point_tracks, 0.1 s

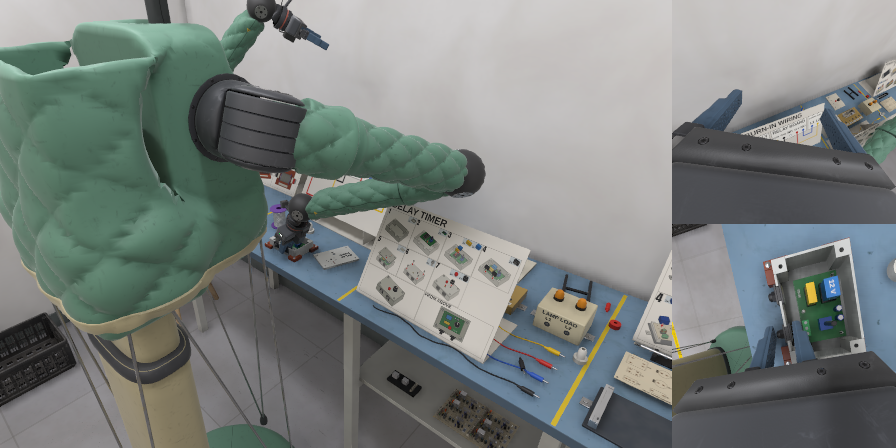R -170 81 1511, -32 63 71, 68 -37 64, 24. L -50 -586 1424, 83 31 46, 23 55 -80, 110. Base. Camera 840, -1 -87 -49
0: (294.0, 224.7, 1.426)
1: (280.0, 249.4, 1.497)
2: (289.7, 244.2, 1.525)
10: (286.4, 20.7, 1.369)
11: (323.8, 44.9, 1.372)
12: (315.4, 36.0, 1.476)
base: (0.000, 0.000, 0.000)

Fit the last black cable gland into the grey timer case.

0: (293.8, 224.5, 1.426)
1: (278.9, 249.8, 1.494)
2: (290.5, 243.6, 1.528)
10: (286.4, 20.7, 1.368)
11: (323.8, 44.9, 1.371)
12: (315.4, 35.8, 1.475)
